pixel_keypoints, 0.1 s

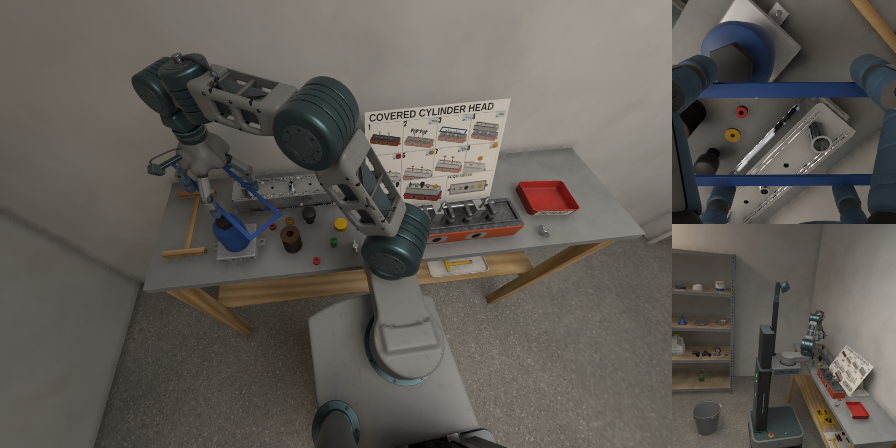R -290 -96 661, -1 52 85, -4 -85 52, 141, tips 0 -79 158, 80 0 158, 0 80 158, -80 0 157. Base. Head -10 58. Camera 696, 0 -53 -85

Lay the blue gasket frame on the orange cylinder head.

R391387496409476502406412490t500506501i494500501m500493501r509500502 B500500500
